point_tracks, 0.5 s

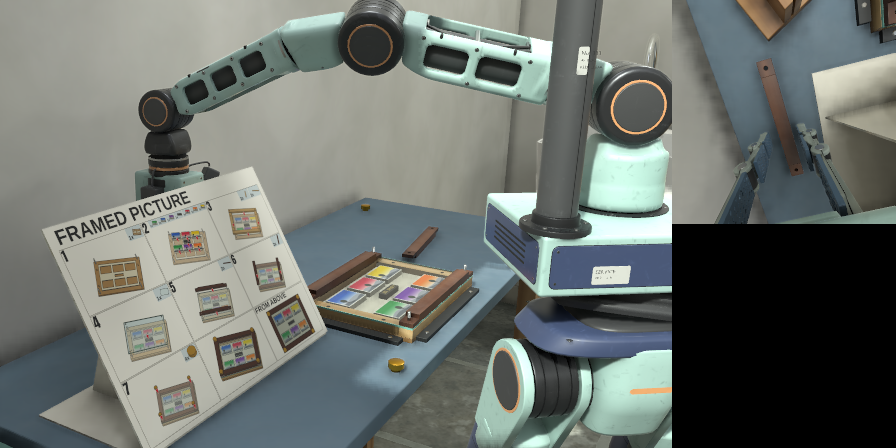R -272 92 1231, -3 97 26, 88 14 -45, 40. Base. Camera 516, 2 -96 -29
0: (169.2, 208.1, 1.200)
1: (157.4, 275.1, 1.244)
2: (185.8, 281.6, 1.217)
base: (0.000, 0.000, 0.000)

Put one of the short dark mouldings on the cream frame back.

0: (169.5, 211.4, 1.200)
1: (157.1, 278.2, 1.244)
2: (185.6, 284.9, 1.217)
